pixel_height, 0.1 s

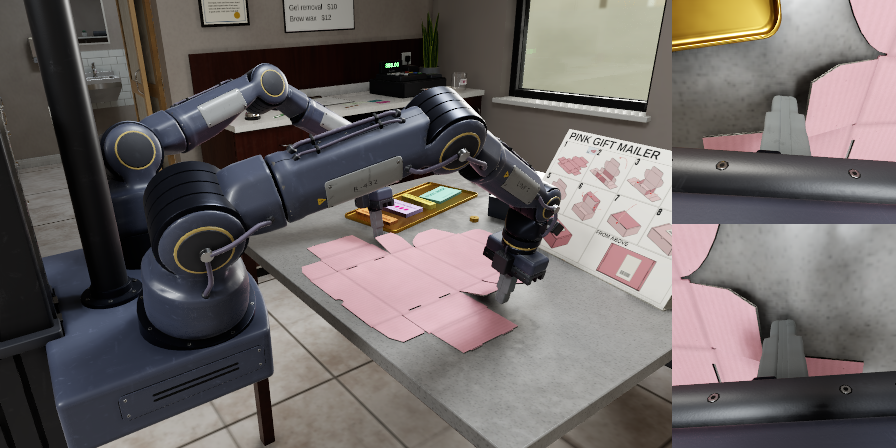R 312 523 891, -11 98 17, 53 21 -82, 0. L 91 523 1233, 11 98 -18, 53 -21 -82, 0. Base. Camera 545, -1 37 93, 100 4 0

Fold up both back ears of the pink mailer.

R501295021500500500501 L378233021500500500500 B500500500
